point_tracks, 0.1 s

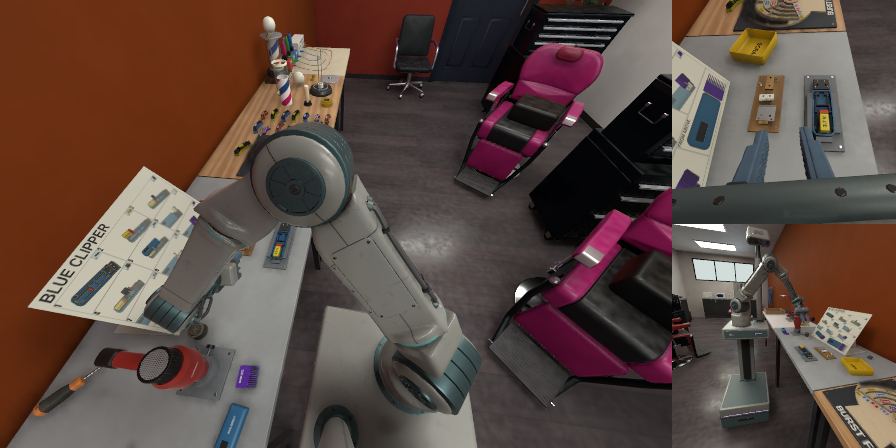R -287 86 610, -2 -26 96, 100 -1 2, 31. Base. Camera 729, 0 -59 -81
0: (206.3, 276.2, 0.494)
1: (220.2, 254.7, 0.609)
2: (239.2, 254.5, 0.610)
base: (0.000, 0.000, 0.000)

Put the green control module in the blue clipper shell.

0: (176.7, 295.0, 0.443)
1: (193.8, 267.7, 0.556)
2: (215.1, 265.6, 0.559)
